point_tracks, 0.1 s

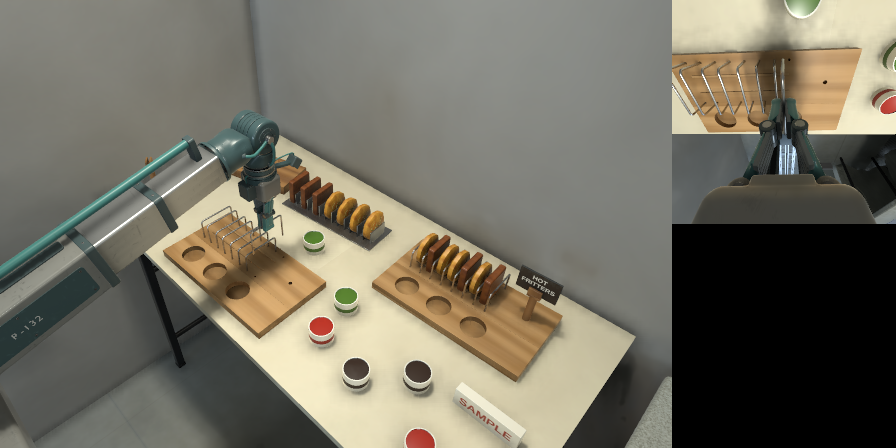R -155 -3 1103, 0 76 65, 73 45 -52, 3. Base. Camera 1636, 0 -76 -65
0: (259.5, 177.2, 1.024)
1: (261.5, 219.3, 1.108)
2: (268.2, 223.8, 1.097)
base: (0.000, 0.000, 0.000)

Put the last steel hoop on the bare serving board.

0: (260.3, 197.9, 1.042)
1: (262.6, 238.4, 1.125)
2: (268.4, 242.6, 1.114)
